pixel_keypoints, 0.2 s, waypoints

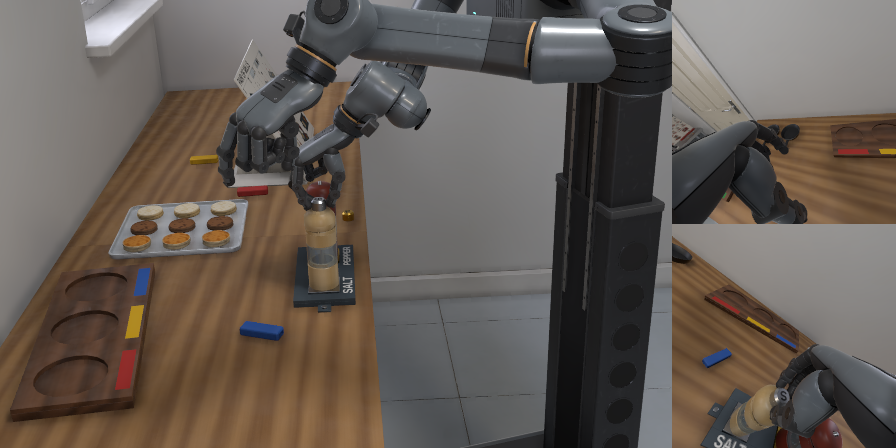R -29 -42 1516, 6 91 41, -99 1 13, 21, tips 17 28 123, 25 67 125, 6 63 123, -14 43 56. L -97 -70 1126, -6 83 55, 77 -31 55, 46, tips 17 -4 124, 27 -88 125, 6 -44 75, -13 -40 66. Base. Camera 1610, -6 -91 -41

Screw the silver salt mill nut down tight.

R477364500494459505469464496t500498500i500503500m500503500r500500500 L426290501443408499404428502t500500500i500500500m500500500r500500500 B500500500
